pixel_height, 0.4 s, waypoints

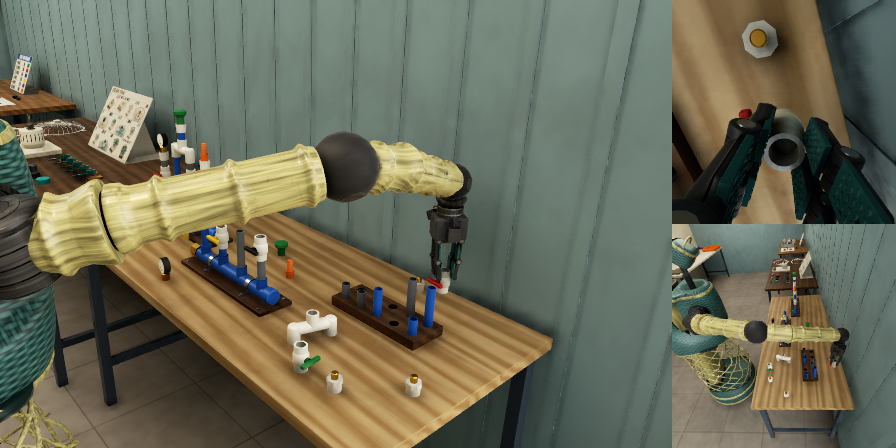R 288 628 1308, 1 100 0, 99 -1 12, 26. Base. Camera 720, 1 36 93, 100 -3 0

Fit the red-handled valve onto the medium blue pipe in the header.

R392244140500495500474 B500500500
